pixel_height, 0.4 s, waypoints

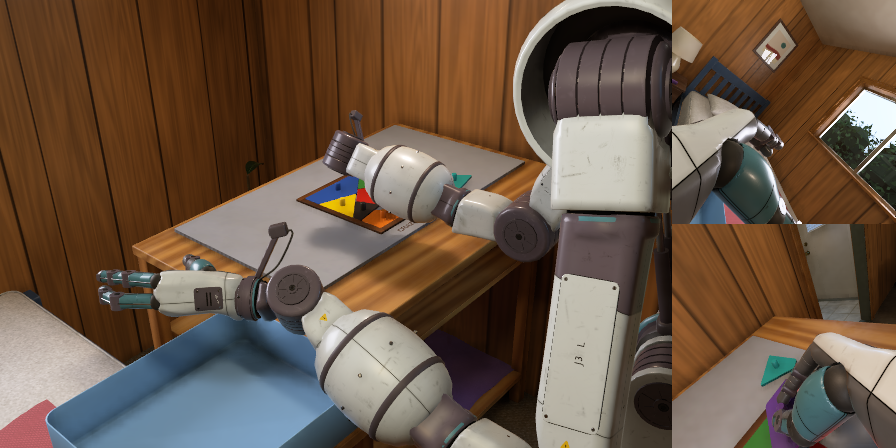R 139 808 1734, 12 61 78, 97 9 -22, 0, tips 21 43 152, 25 72 155, 9 56 78. L -310 627 1019, -66 18 73, 75 16 64, 119, tips 21 14 152, 30 -130 154, 6 -130 154. Base. Camera 865, -2 48 88, 100 4 0

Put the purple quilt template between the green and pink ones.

R405175051500501499500t503512497i502487496m500500500 L150271238500500500500 B500500500
